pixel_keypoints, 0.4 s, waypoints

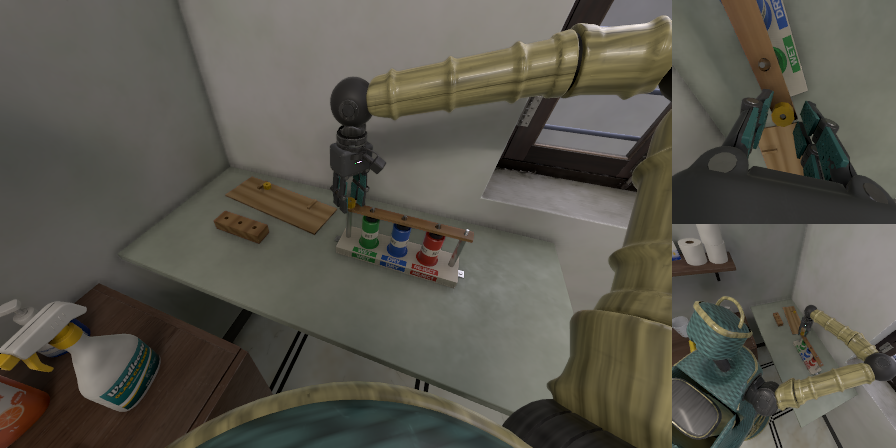R 33 -63 658, 0 72 69, -85 36 -38, 39. Base. Head -13 44. Camera 1464, 0 -72 -69

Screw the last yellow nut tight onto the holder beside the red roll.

R506375491515437494495448491 B500500500
